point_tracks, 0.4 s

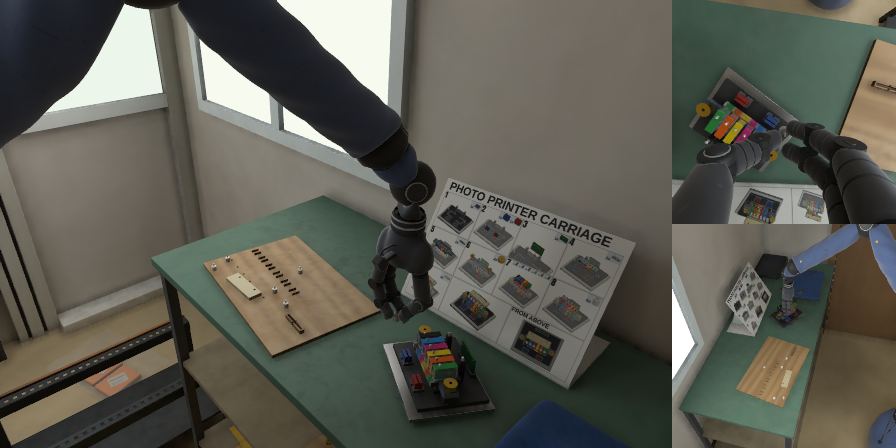R 120 162 964, -2 87 49, -69 -37 62, 2, tips 0 -14 176, 15 12 179, -15 8 177. Base. Camera 736, -1 -88 -47
0: (403.7, 255.1, 0.905)
1: (402.3, 310.6, 0.957)
2: (393.6, 305.2, 0.971)
3: (0.000, -0.014, 0.176)
4: (0.015, 0.012, 0.179)
5: (-0.015, 0.008, 0.177)
base: (0.000, 0.000, 0.000)

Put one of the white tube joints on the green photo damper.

0: (432.0, 268.6, 0.863)
1: (429.2, 324.8, 0.918)
2: (418.2, 322.4, 0.923)
3: (0.000, -0.010, 0.175)
4: (0.015, 0.007, 0.177)
5: (-0.015, 0.009, 0.177)
